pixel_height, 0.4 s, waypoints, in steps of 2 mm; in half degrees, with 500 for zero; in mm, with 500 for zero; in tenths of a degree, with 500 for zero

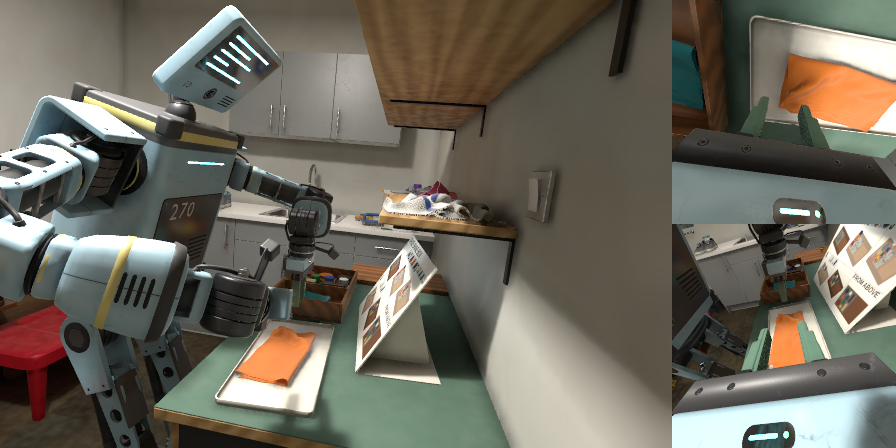R -98 250 653, 9 31 95, 100 -1 -9, 38. L -71 355 941, 0 100 0, -18 0 -98, 42. Base. Camera 1259, 1 15 99, 100 -9 0

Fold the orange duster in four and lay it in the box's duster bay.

R271298504500500500500 L296331408498500500500 B500500500
